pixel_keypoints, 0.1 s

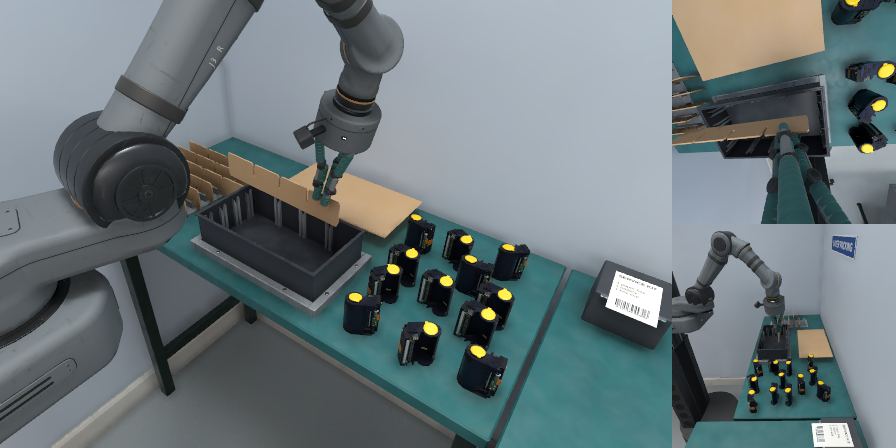R -24 -53 843, -25 68 69, 96 26 9, 7. Base. Camera 613, 4 -81 -58

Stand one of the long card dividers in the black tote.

R509392479486466480497471480
